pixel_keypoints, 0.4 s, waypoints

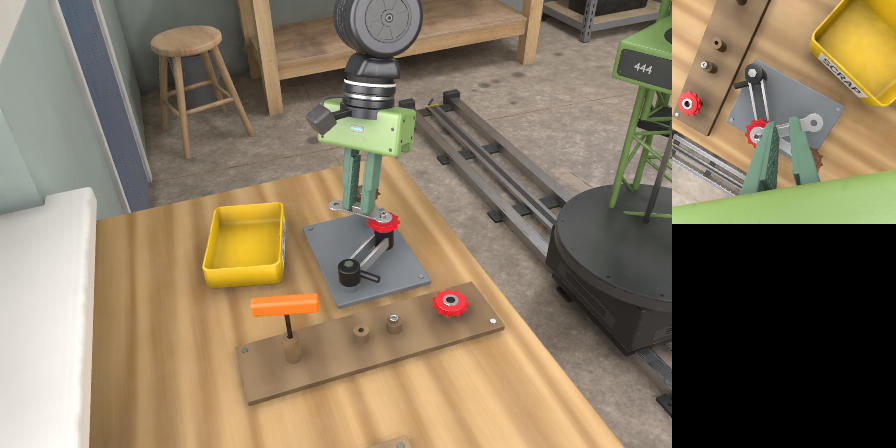R 28 -15 764, -8 94 34, -86 -24 45, 15. Camera 517, -7 -79 -60

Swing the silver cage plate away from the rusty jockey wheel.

R524348500538490494503481499
